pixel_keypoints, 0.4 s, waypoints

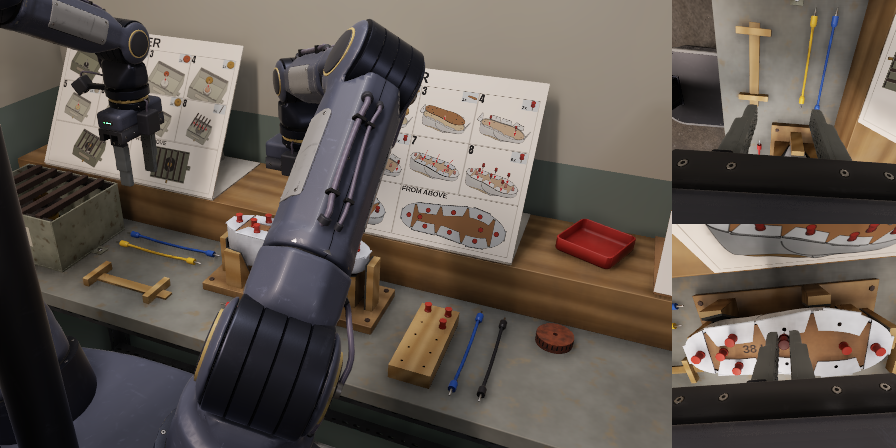R -56 -27 1147, -1 87 49, 92 20 -34, 11. L -339 -91 1165, -1 88 48, 40 -44 81, 54. Base. Camera 689, 1 -87 -49

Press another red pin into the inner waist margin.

R466392506461487505472491508 L295321500317408500290433500 B500500500
